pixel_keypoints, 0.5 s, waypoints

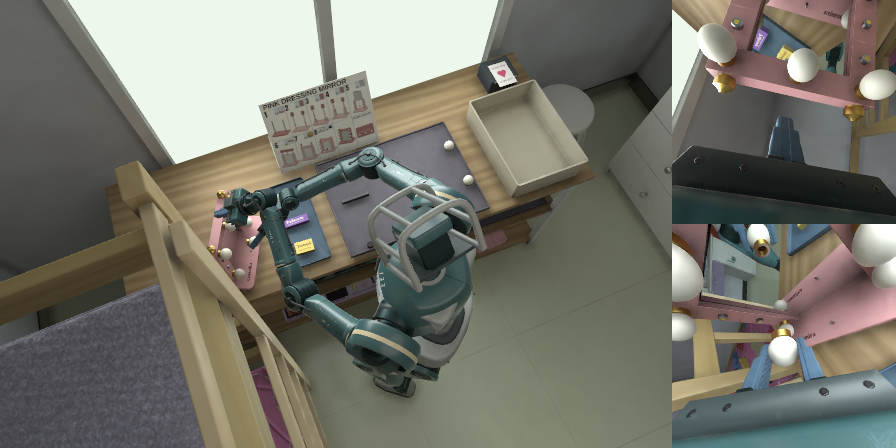R -282 65 1800, -60 70 38, 12 -38 91, 34. L -374 -31 1655, -78 20 59, -7 91 -40, 0. Base. Camera 1800, -6 -41 -91

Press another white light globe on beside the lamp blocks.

R429513492405548496406545479 L408472500382490499383478501
